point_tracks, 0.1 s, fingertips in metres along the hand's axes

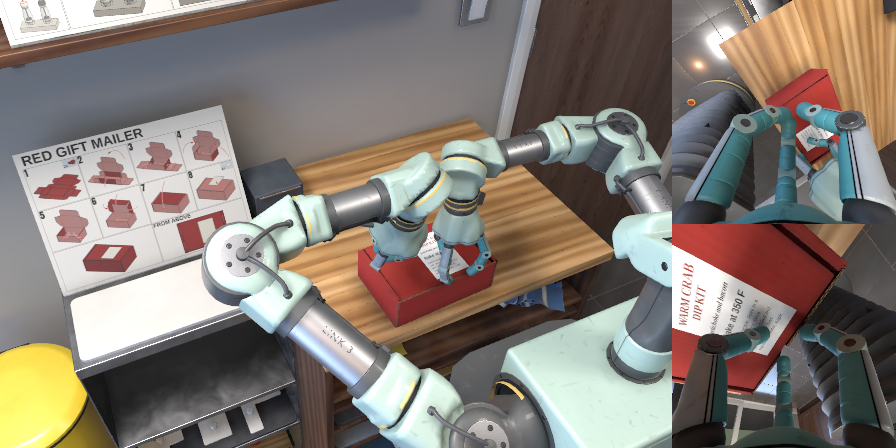R 233 87 1188, 6 79 61, 44 53 -73, 41, tips 0 -27 145, 25 15 147, -25 14 146. L 87 63 1069, -13 50 86, -43 -81 40, 9, tips 0 25 147, 6 4 144, -4 4 142. Base. Camera 981, -1 -72 -69
0: (458.1, 218.8, 1.114)
1: (445.4, 258.8, 1.210)
2: (463.6, 276.8, 1.166)
3 thumb: (0.000, -0.027, 0.145)
4 index: (0.025, 0.015, 0.147)
5 middle: (-0.025, 0.014, 0.146)
10: (400.1, 224.9, 0.966)
11: (380.9, 251.7, 1.075)
12: (388.7, 265.7, 1.063)
13 thumb: (0.000, 0.025, 0.147)
14 index: (0.006, 0.004, 0.144)
15 middle: (-0.004, 0.004, 0.142)
base: (0.000, 0.000, 0.000)

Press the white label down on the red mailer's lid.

0: (458.4, 218.0, 1.114)
1: (444.1, 256.8, 1.213)
2: (467.1, 278.8, 1.157)
3 thumb: (0.000, -0.041, 0.147)
4 index: (0.033, 0.019, 0.147)
5 middle: (-0.033, 0.019, 0.147)
10: (397.1, 224.4, 0.965)
11: (378.0, 251.2, 1.074)
12: (386.0, 265.5, 1.061)
14 index: (0.016, -0.008, 0.144)
15 middle: (-0.016, -0.006, 0.144)
base: (0.000, 0.000, 0.001)
